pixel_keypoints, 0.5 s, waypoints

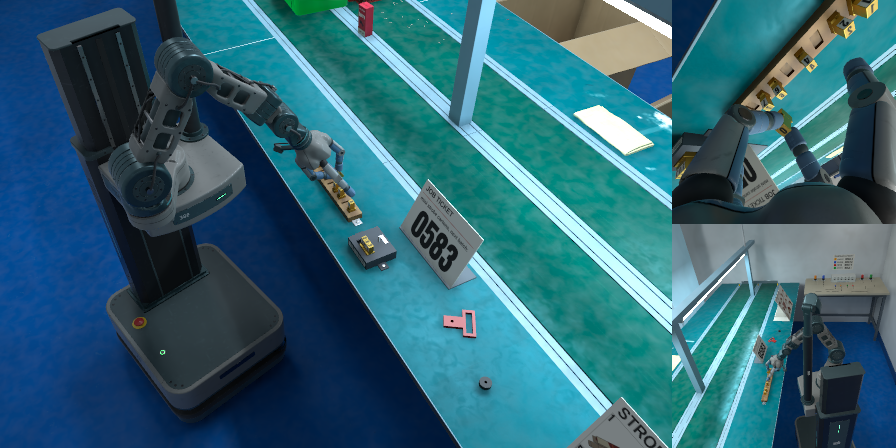R -6 -147 1625, 49 40 78, 75 -65 -13, 9, tips 0 -14 157, 97 0 156, 0 13 157, -99 0 155. Base. Camera 1935, 0 -69 -72

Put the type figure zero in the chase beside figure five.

R501412453509460454516454458t500509496i500500500m500487493r501500501 B500500500
